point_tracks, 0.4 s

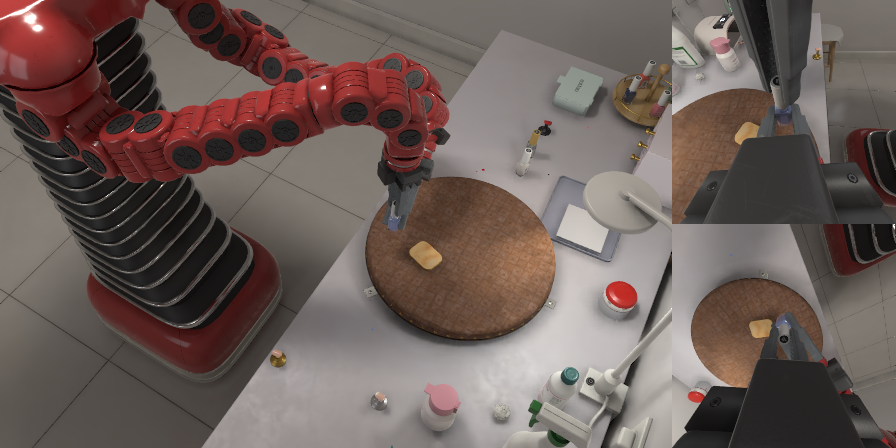R 117 -36 1229, 0 57 82, -43 -74 52, 16. L 118 -5 1275, -30 95 0, -93 -30 21, 21. Camera 1129, 0 -58 -82
0: (400.6, 164.2, 1.131)
1: (399.8, 211.1, 1.220)
2: (390.9, 197.5, 1.239)
10: (411.5, 163.6, 1.276)
11: (383.8, 217.4, 1.280)
12: (403.2, 223.4, 1.271)

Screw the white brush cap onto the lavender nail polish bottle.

0: (400.3, 164.3, 1.130)
1: (401.7, 214.0, 1.215)
2: (389.0, 194.9, 1.242)
10: (411.5, 163.4, 1.277)
11: (385.7, 217.7, 1.279)
12: (401.3, 222.5, 1.273)
